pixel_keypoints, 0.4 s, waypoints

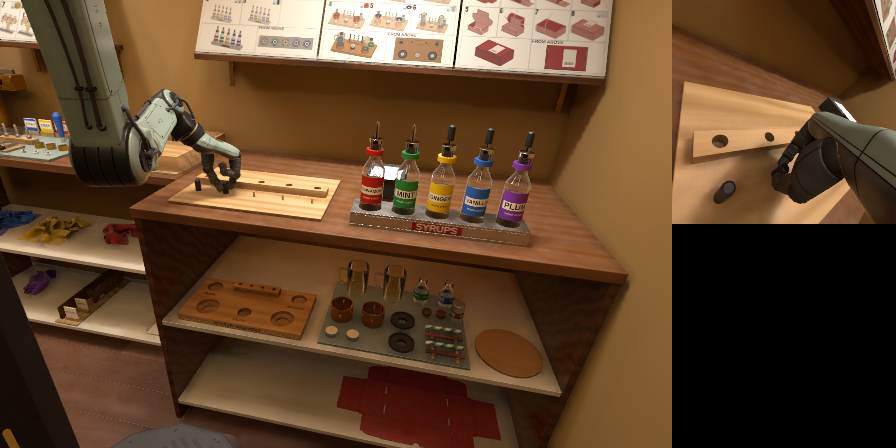R -316 -112 1089, 0 88 47, 84 -26 48, 1, tips 20 41 148, 21 71 150, 8 53 79, -13 49 71. Base. Camera 439, 4 -89 -45

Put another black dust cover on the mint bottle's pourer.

R382365489387428491391427487t501509497i501491497m500500497r500501496 B500500500
